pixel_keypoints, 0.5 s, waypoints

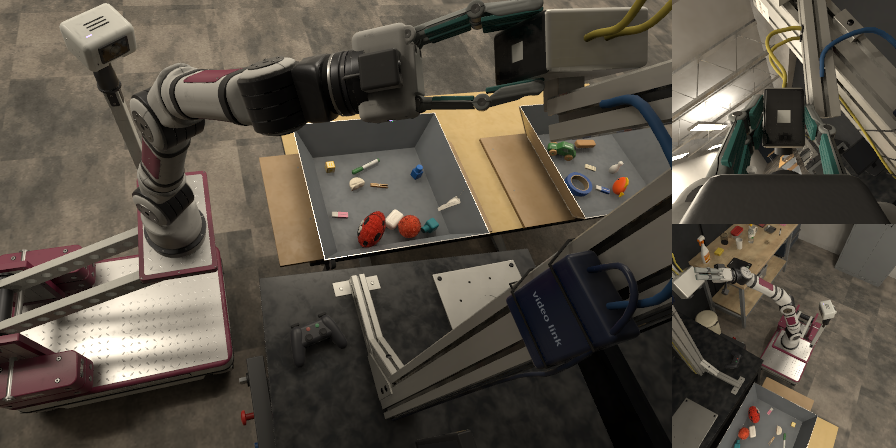R 162 -151 374, 93 -5 -37, 12 98 16, 50. Camera 1374, 14 -49 -86

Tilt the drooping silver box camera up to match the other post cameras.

R551287509676163511686323506
